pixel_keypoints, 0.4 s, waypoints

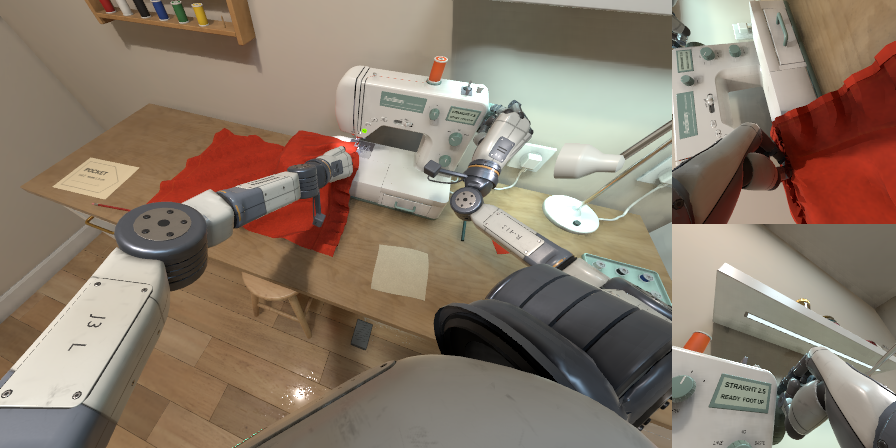R 344 -246 505, 28 -76 59, 33 -50 -80, 0, tips 21 44 80, 17 49 125, 6 44 74, -10 40 66, -22 39 60. L -14 -166 667, -26 -35 90, -95 24 -18, 0, tips 13 -43 125, 16 -55 126, 6 -45 63, -10 -43 56, -22 -42 51. Camera 1292, 0 -57 -82

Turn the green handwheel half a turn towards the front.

R662380516650341515658330516t500500500i500500501m500500500r500500500l500500500 L506423504491415504497413504t508457473i510546470m500500500r500500500l500500500
